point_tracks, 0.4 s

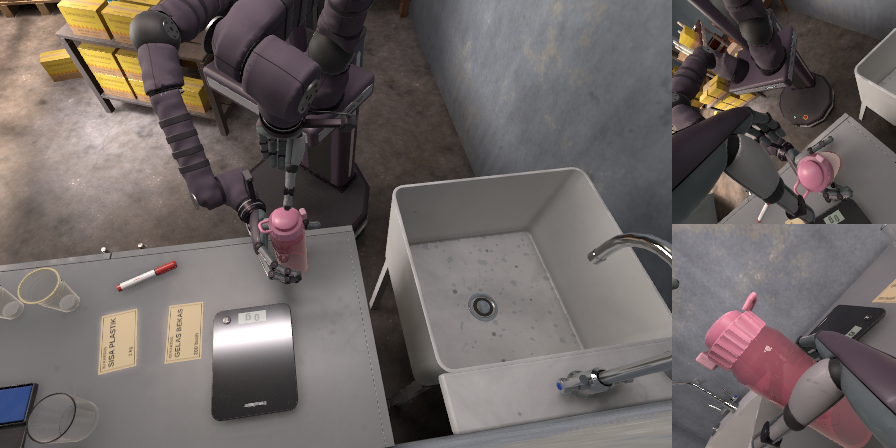R -66 53 827, 95 29 -11, -31 81 -49, 112, tips 15 -21 138, 21 105 140, 4 105 141, -12 106 136, -28 108 120. L -87 -75 686, -13 76 64, 10 65 -75, 106, tips 15 18 140, 20 -102 141, 4 -102 140, -12 -102 136, -28 -105 121. Camera 842, 2 -52 -86
0: (253.5, 231.4, 0.840)
1: (314.7, 222.8, 0.859)
2: (293.8, 274.2, 0.794)
3: (0.015, -0.021, 0.138)
4: (0.021, 0.105, 0.140)
5: (0.004, 0.105, 0.141)
6: (-0.012, 0.106, 0.136)
7: (-0.028, 0.108, 0.120)
10: (290.4, 119.3, 0.610)
11: (286.8, 202.6, 0.639)
12: (286.7, 162.9, 0.734)
13: (0.015, 0.018, 0.140)
14: (0.020, -0.102, 0.141)
15: (0.004, -0.102, 0.140)
16: (-0.012, -0.102, 0.136)
17: (-0.028, -0.105, 0.121)

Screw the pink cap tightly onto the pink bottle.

0: (247.4, 229.2, 0.842)
1: (308.6, 220.8, 0.861)
2: (287.1, 271.9, 0.796)
3: (0.015, -0.022, 0.138)
7: (-0.027, 0.108, 0.120)
10: (294.5, 102.3, 0.612)
11: (289.8, 186.6, 0.625)
12: (285.7, 155.2, 0.727)
13: (0.015, 0.019, 0.139)
15: (0.003, -0.102, 0.141)
16: (-0.013, -0.102, 0.136)
